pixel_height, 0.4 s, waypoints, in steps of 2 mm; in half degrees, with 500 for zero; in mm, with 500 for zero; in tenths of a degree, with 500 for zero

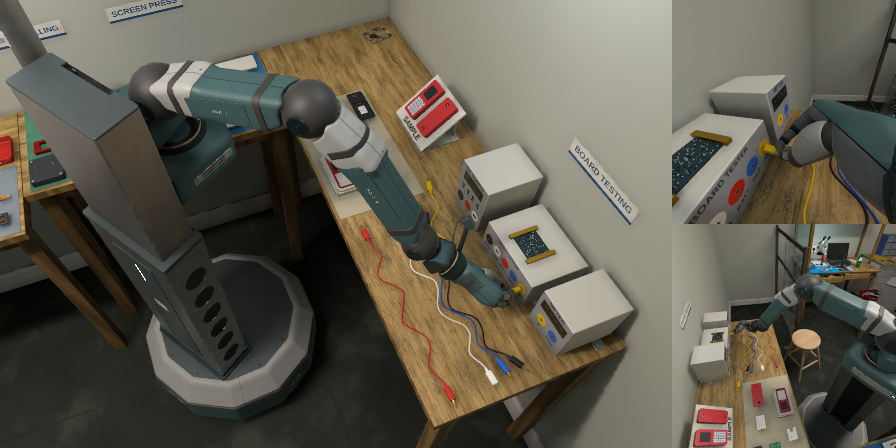R 344 1053 544, 71 65 27, 36 -2 -93, 0, tips 10 44 122, 16 54 126, 7 44 68. Base. Camera 1908, -2 83 56, 100 2 0

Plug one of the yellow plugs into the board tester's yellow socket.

R507289427500501500500t505504499i501491497m500500499 B500500501
